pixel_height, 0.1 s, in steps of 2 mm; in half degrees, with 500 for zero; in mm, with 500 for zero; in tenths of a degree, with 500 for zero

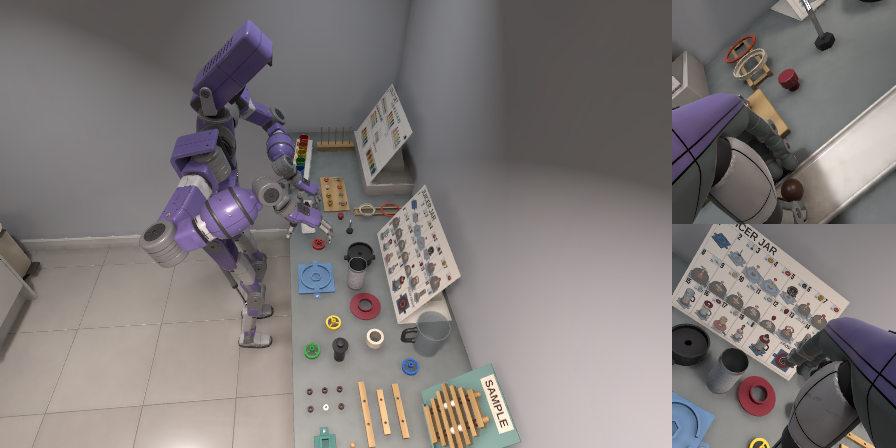R -46 877 795, 0 100 0, 100 0 9, 96, tips 15 -12 123, 21 106 124, 4 106 125, -13 107 122. L -69 1185 1252, -1 100 0, -100 -1 3, 29, tips 15 -24 124, 24 -68 126, 7 -68 125, -10 -40 66. Base. Camera 2070, 3 72 69, 100 -4 0

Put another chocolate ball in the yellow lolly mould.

R307234596 L308204443500500500493t500495500i500506500m500505500r500500500 B500500500
